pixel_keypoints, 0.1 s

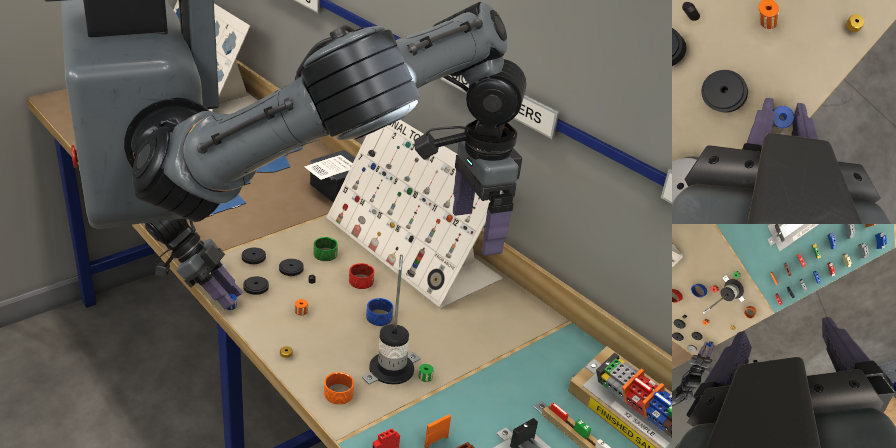R 202 2 1222, -3 83 55, 27 54 -80, 94. L -223 154 1808, 62 76 22, -35 51 -78, 27. Base. Camera 1160, 3 -83 -55

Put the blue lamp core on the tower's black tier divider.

L358539498391611500398595497 B500500500
